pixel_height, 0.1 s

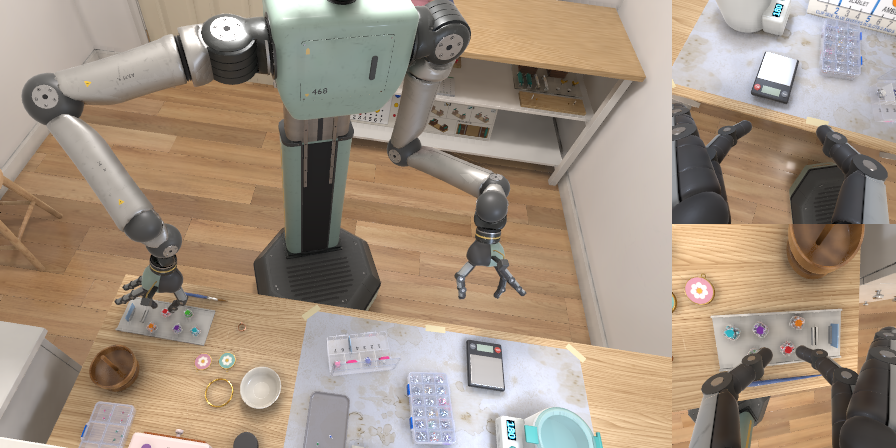R -372 1064 472, -19 95 -24, -98 -16 14, 26, tips 0 -23 145, 23 100 131, 0 21 147, -23 101 130. L 442 1010 508, 4 80 -60, -100 0 -6, 75, tips 0 48 145, 23 -102 130, 0 -45 146, -23 -102 130. Base. Camera 1159, 5 82 57, 100 -7 0

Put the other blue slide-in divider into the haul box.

R141301097500503499501t500500500i500503497m500499500r500502498 L479292149500500500499t500499500i500498499m500500500r500498499 B500500500
